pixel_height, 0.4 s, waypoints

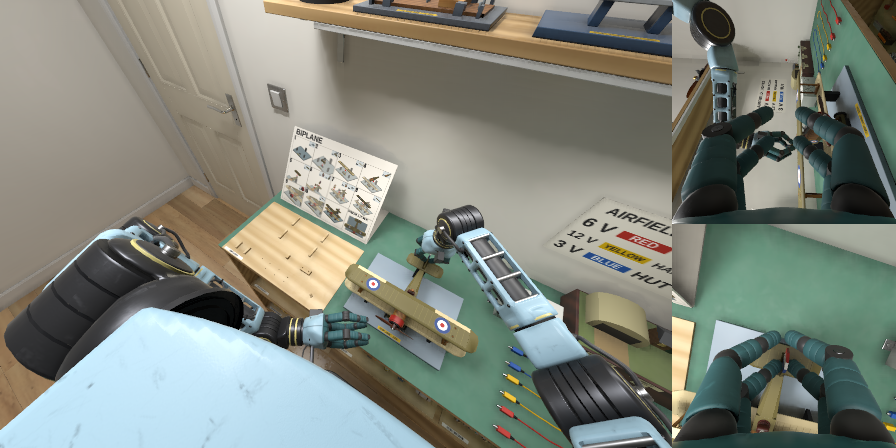R 274 597 353, 8 97 25, 95 0 -30, 3, tips 19 -11 131, 19 9 131, -19 10 131, -19 -10 131. L 60 572 135, 100 -2 1, 2 100 -3, 22, tips 19 19 131, 19 -19 131, -19 -19 131, -19 19 131. Base. Head 33 52. Camera 728, 0 79 61, 100 0 0

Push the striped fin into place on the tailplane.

R428253131500499499513t500495501i500508501m500507500r500494500 L361330156500500500501t500500500i500499501m500500500r500500500 B500500500
